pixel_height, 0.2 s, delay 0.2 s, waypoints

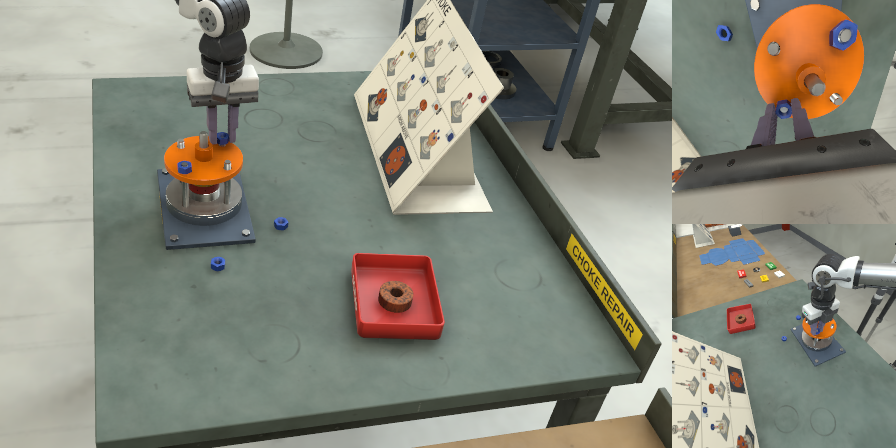R -122 769 1180, 0 100 0, -95 0 -30, 21. Base. Camera 896, 6 62 78, 100 -10 0

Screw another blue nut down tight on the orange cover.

R221135126500605500479 B501500500
